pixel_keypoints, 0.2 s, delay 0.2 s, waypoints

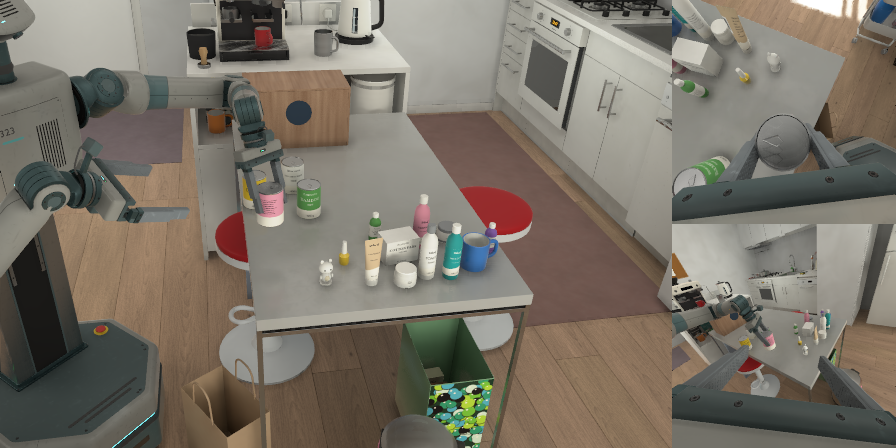R -348 -66 1308, 56 -2 83, 65 64 -42, 128. L -178 -55 1782, 21 93 29, -71 35 -61, 73. Camera 1767, 3 -85 -53

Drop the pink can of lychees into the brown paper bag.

R273419482305390484345458483 L424385487422456489445441486
